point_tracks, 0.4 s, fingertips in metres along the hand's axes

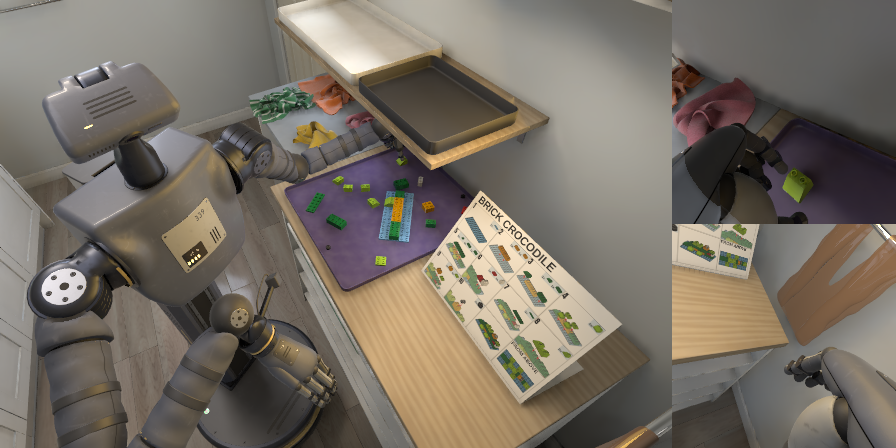R -61 301 777, 7 67 74, 91 25 -32, 96, tips 15 -12 123, 21 106 124, 4 106 125, -13 107 122, -28 104 102. L 242 -264 1431, 37 64 68, -8 75 -66, 26, tips 15 -18 124, 15 -75 125, 7 -43 74, -10 -40 66, -21 -39 60. Base. Camera 976, -7 -67 -74
0: (295.9, 347.2, 0.689)
1: (279.4, 362.7, 0.795)
2: (331.0, 384.3, 0.759)
3 thumb: (0.015, -0.012, 0.123)
4 index: (0.021, 0.106, 0.124)
5 middle: (0.004, 0.106, 0.125)
6 ring: (-0.013, 0.107, 0.122)
7 little: (-0.028, 0.104, 0.102)
10: (391.8, 125.0, 1.350)
11: (400.8, 155.3, 1.416)
12: (400.4, 147.5, 1.446)
13 thumb: (0.015, -0.018, 0.124)
14 index: (0.015, -0.075, 0.125)
15 middle: (0.007, -0.043, 0.074)
16 ring: (-0.010, -0.040, 0.066)
17 little: (-0.021, -0.039, 0.060)
base: (0.000, 0.000, 0.000)

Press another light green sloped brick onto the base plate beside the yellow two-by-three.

0: (296.0, 347.3, 0.689)
1: (279.5, 362.8, 0.795)
2: (331.1, 384.5, 0.759)
10: (394.9, 124.7, 1.361)
11: (405.0, 151.7, 1.438)
12: (399.1, 144.9, 1.468)
14 index: (0.015, -0.076, 0.125)
15 middle: (0.007, -0.043, 0.075)
